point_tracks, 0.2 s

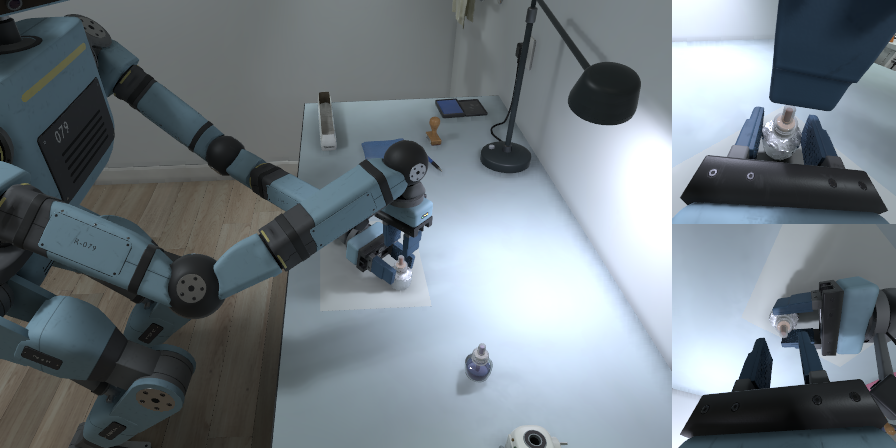R 125 34 979, 4 79 61, -70 -41 59, 34. L 125 86 1023, 69 53 -49, -72 45 -53, 47. Camera 739, -4 -79 -61
0: (403.3, 188.2, 0.906)
1: (411.9, 247.1, 0.963)
2: (389.9, 234.7, 0.995)
10: (354.8, 233.4, 1.082)
11: (386.6, 274.5, 1.005)
12: (408.6, 257.9, 1.041)

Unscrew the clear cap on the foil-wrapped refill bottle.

0: (403.3, 188.0, 0.906)
1: (411.9, 247.0, 0.963)
2: (389.9, 234.6, 0.994)
10: (354.7, 233.4, 1.081)
11: (388.2, 273.3, 1.007)
12: (407.0, 259.2, 1.038)
